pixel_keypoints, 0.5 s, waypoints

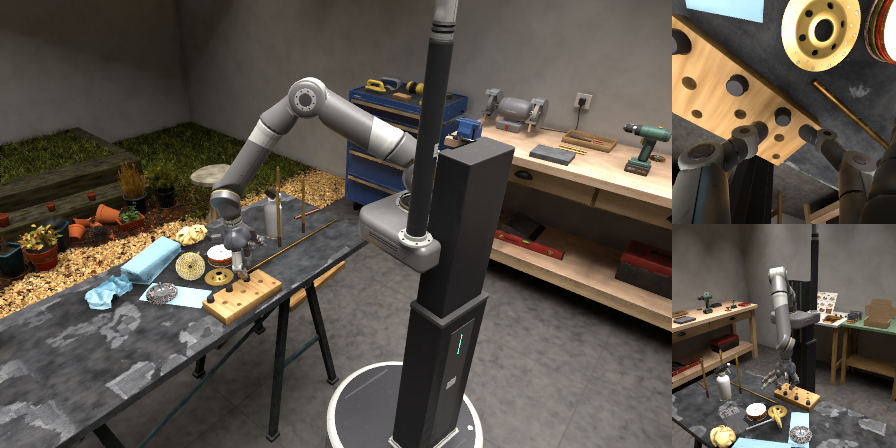R -305 148 1583, 12 84 53, 6 -53 84, 37, tips 0 -32 176, 30 125 157, 0 28 178, -30 125 157. Base. Camera 1024, 3 -86 -51

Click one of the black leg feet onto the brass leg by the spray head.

R401526504408574510410564500t500510498i500497502m500485496r500497503 B500500500
